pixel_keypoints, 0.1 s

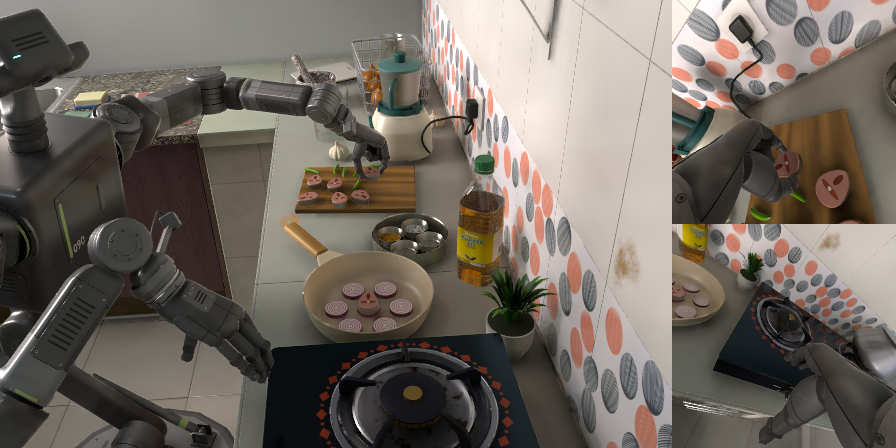R -154 189 920, 7 84 54, 98 6 -20, 96, tips 15 -12 123, 21 106 124, 4 106 125, -13 107 122, -28 104 102. L 88 -130 1611, 6 84 54, -93 25 -28, 20, tips 15 -22 124, 15 -71 125, 7 -43 71, -10 -41 63, -21 -40 56. Base. Camera 1631, -7 -84 -54

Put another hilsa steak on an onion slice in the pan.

R376599500 L533354495529423497539419494t500497500i500502499m500500500r500500500l500500500 B500500500
